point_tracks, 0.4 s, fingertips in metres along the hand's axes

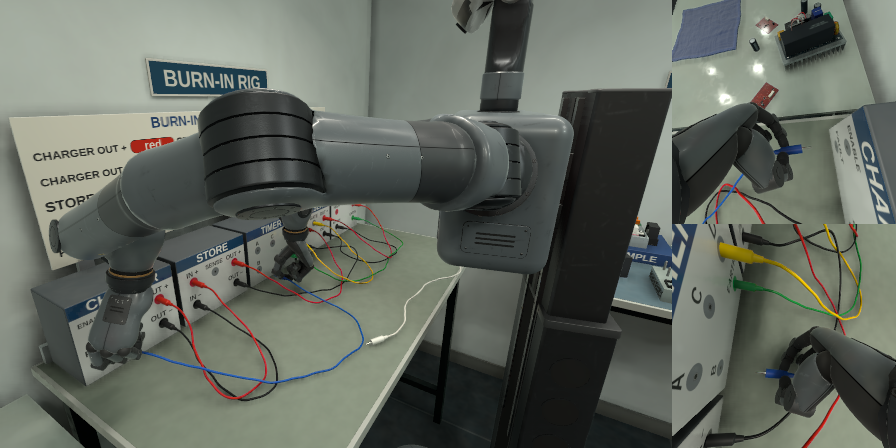R -144 150 959, -56 83 8, 68 40 61, 0, tips 17 35 107, 25 55 109, 6 45 63, -14 43 56. L -357 211 610, -15 64 75, 12 -74 66, 0, tips 16 -35 107, 25 -55 109, 6 -45 63, -14 -43 56. Base. Camera 495, 0 -94 -33
0: (306.1, 242.2, 0.950)
1: (278.3, 277.9, 0.953)
2: (284.1, 280.2, 0.965)
3 thumb: (0.017, 0.035, 0.107)
4 index: (0.025, 0.055, 0.109)
5 middle: (0.006, 0.045, 0.063)
6 ring: (-0.014, 0.043, 0.056)
10: (100.5, 315.2, 0.520)
11: (127.8, 341.3, 0.616)
12: (121.8, 352.8, 0.603)
13 thumb: (0.016, -0.035, 0.107)
14 index: (0.025, -0.055, 0.109)
15 middle: (0.006, -0.045, 0.063)
16 ring: (-0.014, -0.043, 0.056)
base: (0.000, 0.000, 0.000)

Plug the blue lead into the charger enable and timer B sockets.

0: (305.2, 242.8, 0.952)
1: (277.4, 278.4, 0.955)
2: (283.2, 280.7, 0.968)
3 thumb: (0.021, 0.042, 0.104)
4 index: (0.024, 0.047, 0.103)
6 ring: (-0.013, 0.043, 0.056)
10: (100.0, 315.4, 0.522)
11: (127.0, 341.4, 0.618)
12: (121.1, 352.8, 0.605)
13 thumb: (0.020, -0.050, 0.100)
14 index: (0.024, -0.039, 0.097)
15 middle: (0.006, -0.045, 0.064)
16 ring: (-0.013, -0.043, 0.056)
